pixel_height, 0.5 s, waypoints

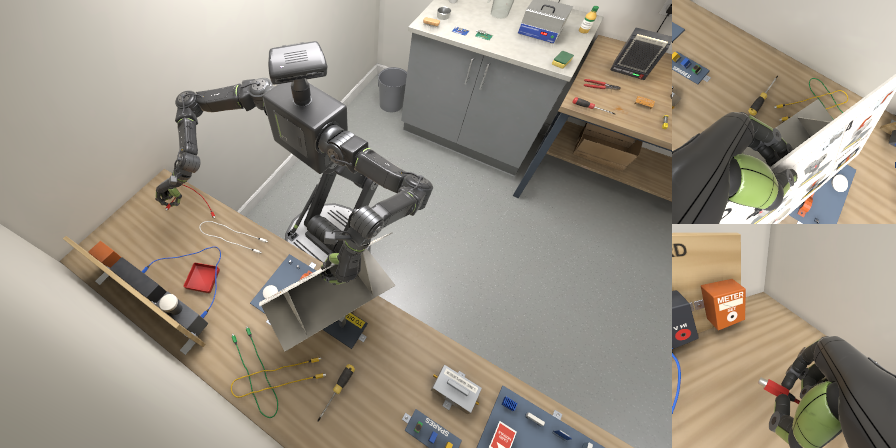R -731 1202 852, -10 90 -42, -99 -6 12, 1, tips 18 36 105, 18 58 108, 6 45 61, -11 44 55, -23 42 50. L -82 960 447, -63 72 30, -17 -50 85, 0, tips 17 -42 121, 24 -56 124, 6 -53 122, -10 -44 56, -22 -42 51. Base. Camera 1364, -5 85 53, 100 5 0

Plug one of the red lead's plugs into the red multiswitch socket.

R170206163500500500499t501514492i504484488m500500500r500499499l501500500 L324269404500500500500t503454462i495521489m499520487r500500501l501501501 B605520583
